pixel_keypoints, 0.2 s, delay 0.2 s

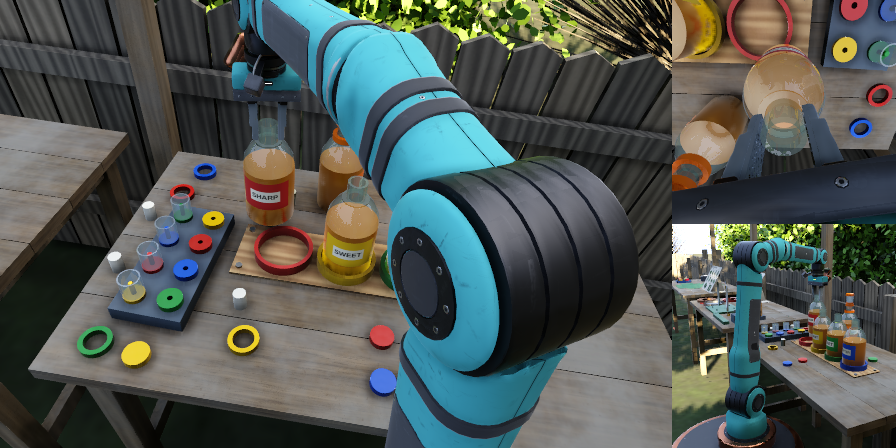R -124 -169 802, -9 72 69, -99 3 -15, 35. Camera 691, 9 -72 -69

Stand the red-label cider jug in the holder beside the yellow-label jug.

R446303430460400435434399438
